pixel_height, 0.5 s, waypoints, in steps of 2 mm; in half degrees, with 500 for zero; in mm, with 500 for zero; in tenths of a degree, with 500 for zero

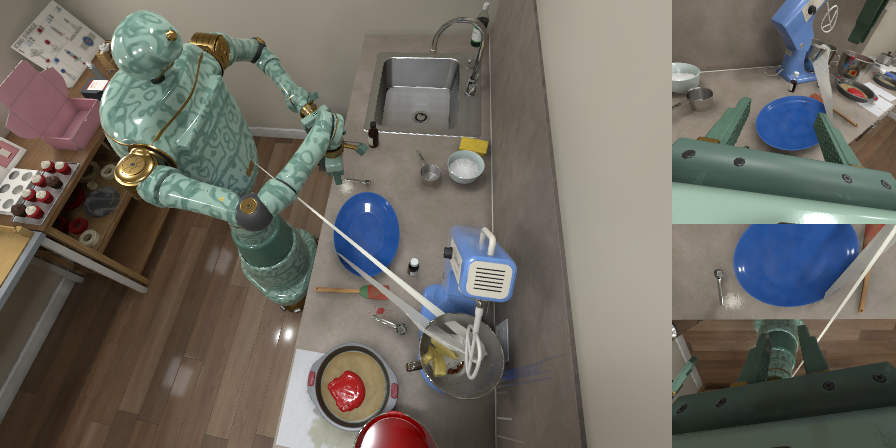R -98 887 635, 1 100 -1, 5 -1 -100, 33. L -123 963 856, 62 21 -76, -77 0 -63, 77. Base. Camera 2130, -10 88 46, 99 12 0

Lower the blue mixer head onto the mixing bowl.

R337176621501500500500 L333138584500500500500 B510485500
